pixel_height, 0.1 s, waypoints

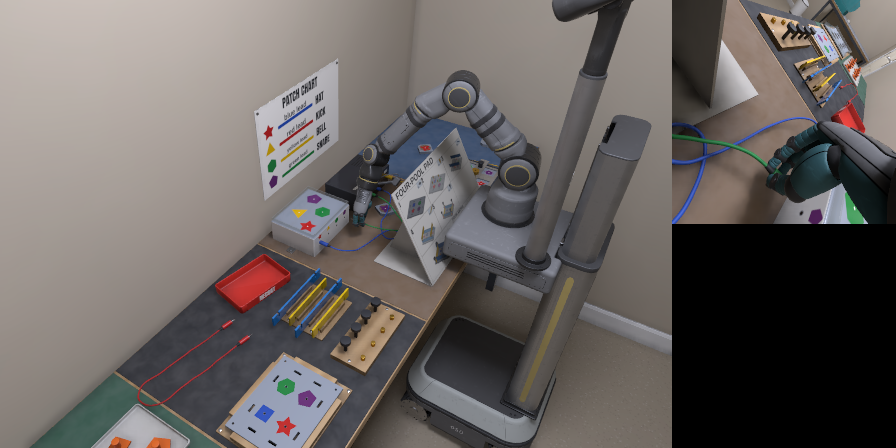R 73 1041 1252, -1 98 21, -46 18 -87, 5, tips 13 29 104, 21 45 105, 6 47 105. Base. Camera 1093, 0 64 77, 100 1 0

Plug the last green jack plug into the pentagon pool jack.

R355220048506510492495t503522491i496489495m499489495 B500501500
